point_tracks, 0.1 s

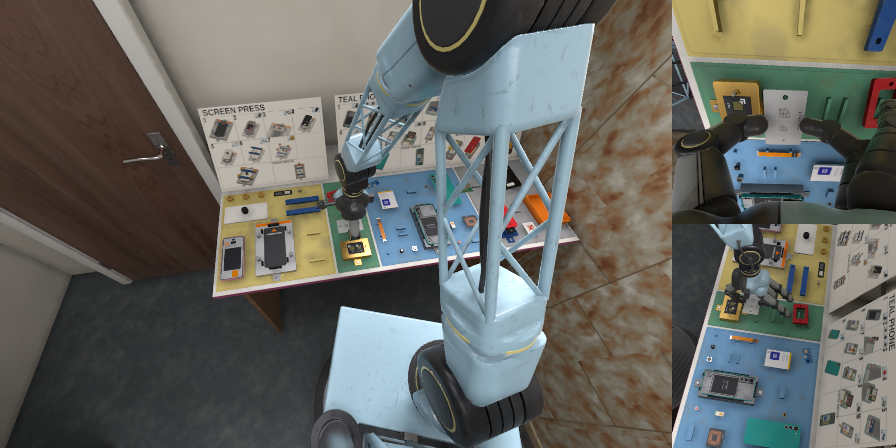R 47 3 897, 0 53 85, -15 -84 53, 38, tips 0 -32 158, 30 122 159, 0 30 160, -30 122 159. Camera 816, 0 -54 -84
0: (350.7, 202.5, 0.796)
1: (350.5, 231.2, 0.882)
2: (347.4, 216.7, 0.913)
3: (0.000, -0.032, 0.158)
4: (0.030, 0.122, 0.159)
5: (0.000, 0.030, 0.160)
6: (-0.030, 0.122, 0.159)

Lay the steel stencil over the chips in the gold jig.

0: (354.2, 212.8, 0.778)
1: (353.8, 241.1, 0.864)
2: (350.5, 226.3, 0.894)
3: (0.000, -0.032, 0.157)
4: (0.030, 0.121, 0.159)
5: (0.000, 0.029, 0.160)
6: (-0.030, 0.121, 0.160)
